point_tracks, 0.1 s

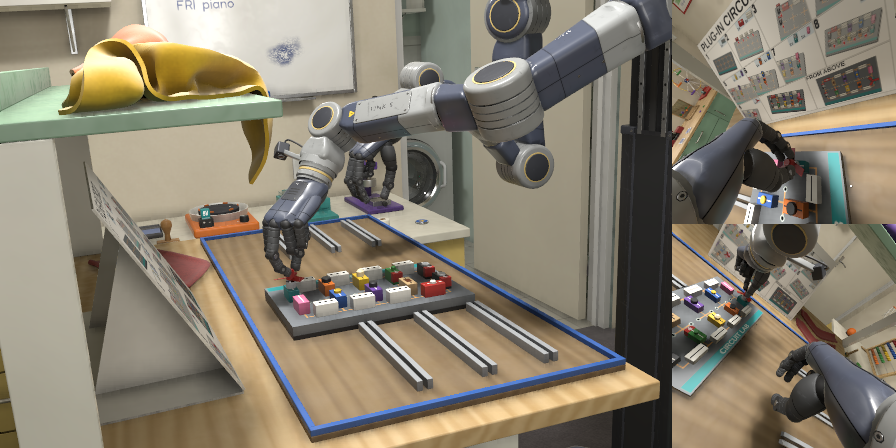R 73 -57 1346, 7 97 25, -95 14 -29, 25, tips 15 27 124, 24 67 125, 6 67 126, -10 40 66, -21 39 59. L -76 66 1135, 7 97 25, 66 -23 72, 9, tips 15 -34 124, 24 -56 125, 6 -61 125, -10 -43 56, -22 -41 51. Base. Camera 424, -6 -97 -24
0: (370.1, 130.7, 1.316)
1: (384.2, 191.7, 1.353)
2: (362.3, 194.7, 1.340)
3: (0.015, 0.027, 0.124)
4: (0.024, 0.067, 0.125)
5: (0.006, 0.067, 0.126)
6: (-0.010, 0.040, 0.066)
7: (-0.021, 0.039, 0.059)
10: (282.0, 191.3, 1.106)
11: (294.6, 261.5, 1.145)
12: (281.8, 266.4, 1.125)
13: (0.015, -0.034, 0.124)
14: (0.024, -0.056, 0.125)
15: (0.006, -0.061, 0.125)
16: (-0.010, -0.043, 0.056)
17: (-0.022, -0.041, 0.051)
base: (0.000, 0.000, 0.000)

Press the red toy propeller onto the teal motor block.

0: (370.4, 130.5, 1.316)
1: (387.5, 191.2, 1.355)
2: (359.6, 195.0, 1.338)
3: (0.015, 0.018, 0.125)
4: (0.024, 0.076, 0.125)
5: (0.006, 0.076, 0.126)
10: (287.1, 176.3, 1.094)
11: (300.1, 247.7, 1.135)
12: (286.3, 252.6, 1.113)
13: (0.015, -0.031, 0.125)
14: (0.024, -0.060, 0.124)
15: (0.006, -0.064, 0.125)
16: (-0.010, -0.042, 0.057)
17: (-0.021, -0.041, 0.052)
base: (0.000, 0.000, 0.001)
